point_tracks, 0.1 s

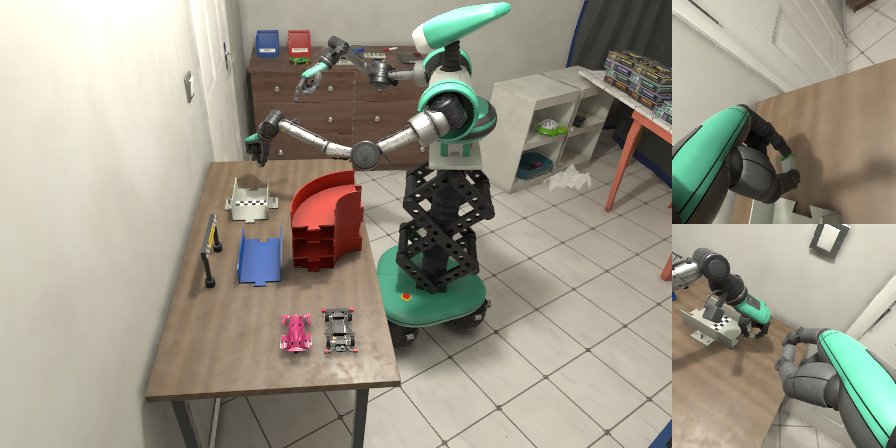R -92 -469 1728, -1 96 28, -97 6 -23, 0, tips 33 78 95, 29 109 121, 5 41 64, -10 37 59, -22 37 55. L -281 -234 1710, -11 83 54, 60 49 -63, 9, tips 15 -30 124, 16 -62 126, 7 -45 63, -10 -42 56, -22 -41 51. Base. Camera 1763, 2 -80 -59
0: (310.5, 64.6, 1.694)
1: (313.2, 98.3, 1.730)
2: (308.0, 98.3, 1.725)
3: (0.033, 0.078, 0.095)
4: (0.029, 0.109, 0.121)
5: (0.005, 0.041, 0.064)
6: (-0.010, 0.037, 0.059)
7: (-0.022, 0.037, 0.055)
10: (260.4, 129.6, 1.645)
11: (261.4, 161.6, 1.701)
12: (257.6, 158.5, 1.719)
13: (0.015, -0.030, 0.124)
14: (0.016, -0.062, 0.126)
15: (0.007, -0.045, 0.063)
16: (-0.010, -0.042, 0.056)
17: (-0.022, -0.041, 0.051)
base: (0.000, 0.000, 0.000)

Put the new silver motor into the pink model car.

0: (310.6, 64.6, 1.694)
1: (313.3, 98.3, 1.730)
2: (308.1, 98.2, 1.725)
3: (0.032, 0.078, 0.095)
10: (259.3, 119.9, 1.622)
11: (259.8, 152.1, 1.681)
12: (257.0, 150.0, 1.693)
13: (0.020, -0.066, 0.108)
14: (0.022, -0.027, 0.108)
16: (-0.011, -0.043, 0.056)
17: (-0.021, -0.041, 0.051)
